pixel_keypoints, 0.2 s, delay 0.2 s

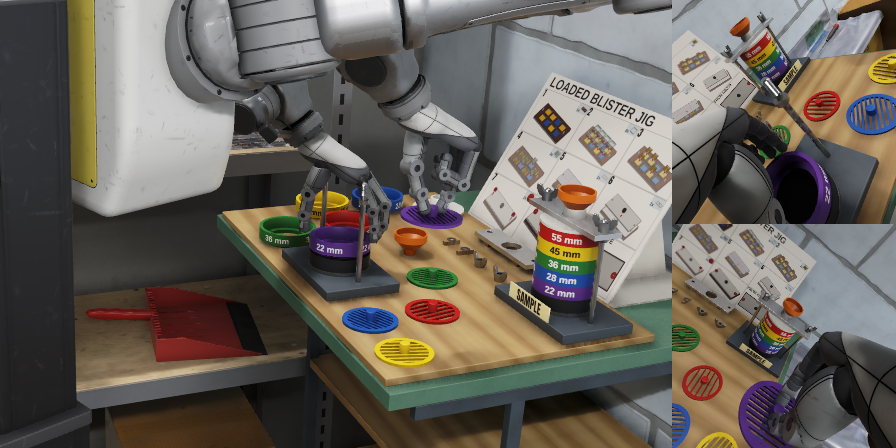R 126 -26 1431, -6 94 35, 91 -9 40, 2, tips 16 37 134, 17 61 135, 7 48 68, -11 46 60. L 5 7 1700, -6 94 35, -99 -9 9, 92, tips 10 2 134, 25 -104 135, 7 -108 135, -11 -104 131. Base. Camera 685, 6 -94 -34

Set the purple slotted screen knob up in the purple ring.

R590304524575437524587435523t499516495i502485494m500500500r500500500 L503331516459441510537446521t499508499i500493500m500496500r500491500 B500500500
